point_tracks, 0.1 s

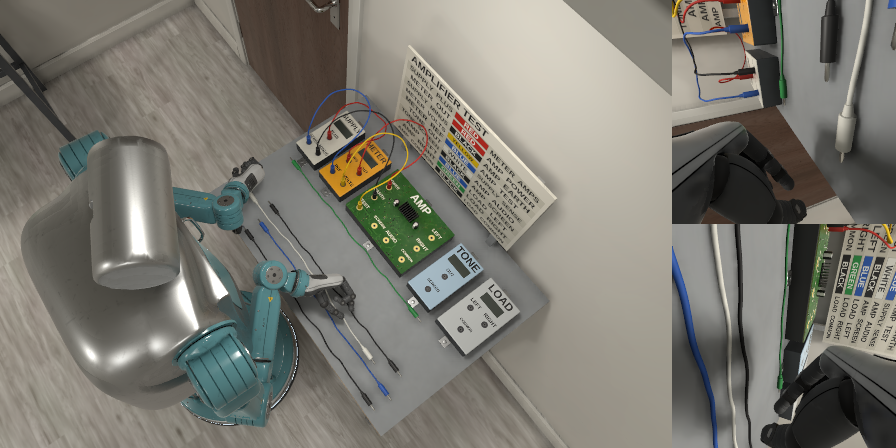R 23 213 1311, 49 81 32, 80 -56 20, 6, tips 15 32 124, 16 62 125, 6 43 74. L -259 -154 1454, -47 -40 79, -81 55 -20, 5, tips 15 -32 124, 16 -62 126, 6 -44 75. Base. Camera 1348, 0 -36 -93
0: (320.0, 271.3, 1.272)
1: (340.0, 312.6, 1.308)
2: (348.5, 306.3, 1.313)
3: (0.015, 0.032, 0.124)
4: (0.016, 0.062, 0.125)
5: (0.006, 0.043, 0.074)
10: (255.8, 181.7, 1.359)
11: (236.5, 169.2, 1.451)
12: (244.3, 164.3, 1.456)
13: (0.015, -0.032, 0.124)
14: (0.016, -0.062, 0.126)
15: (0.006, -0.044, 0.075)
base: (0.000, 0.000, 0.000)

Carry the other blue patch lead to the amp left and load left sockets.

0: (319.3, 273.7, 1.291)
1: (339.7, 315.7, 1.319)
2: (348.2, 309.4, 1.324)
3: (0.015, 0.031, 0.125)
4: (0.015, 0.062, 0.125)
10: (254.8, 187.9, 1.373)
11: (234.5, 173.2, 1.461)
12: (242.2, 168.4, 1.466)
14: (0.015, -0.062, 0.125)
15: (0.006, -0.044, 0.074)
